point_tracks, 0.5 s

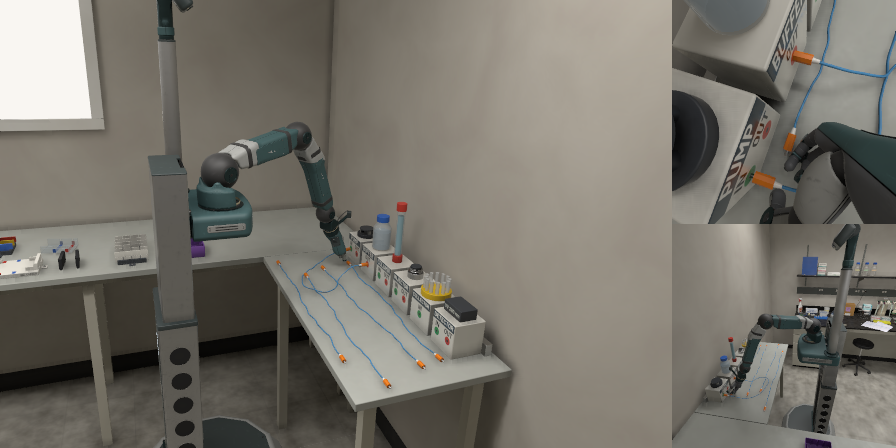R 31 107 2212, 18 21 96, 17 95 -24, 15, tips 17 26 106, 17 68 107, 6 44 74. Camera 897, 4 -94 -34
0: (337.3, 243.3, 2.097)
1: (341.7, 244.3, 2.216)
2: (343.1, 252.3, 2.208)
3: (0.017, 0.026, 0.106)
4: (0.017, 0.068, 0.107)
5: (0.006, 0.044, 0.074)

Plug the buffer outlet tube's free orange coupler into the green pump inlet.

0: (339.6, 244.7, 2.118)
1: (343.6, 245.5, 2.238)
2: (345.1, 253.6, 2.229)
4: (0.017, 0.069, 0.107)
